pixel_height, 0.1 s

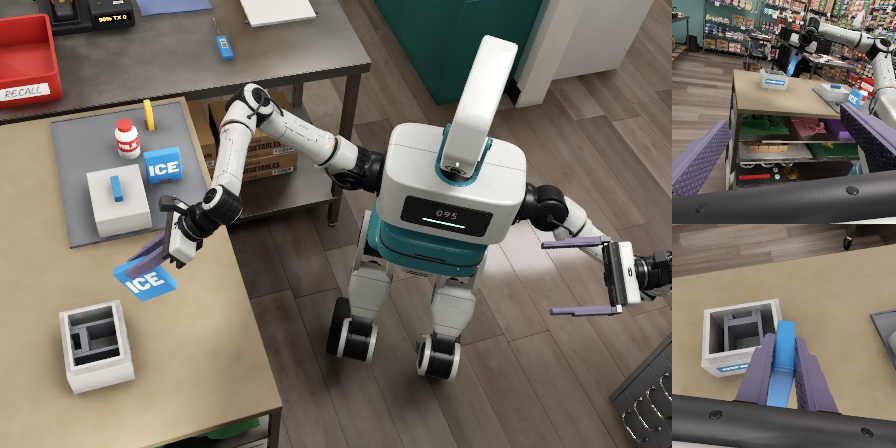R -297 1266 832, -71 69 -14, -6 14 99, 22. L 564 1193 813, -99 13 -3, -8 -35 93, 128. Base. Camera 1471, 8 79 61, 100 -10 0

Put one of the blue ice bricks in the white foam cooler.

R123280208500495518478 L551277277500500500500 B500500500
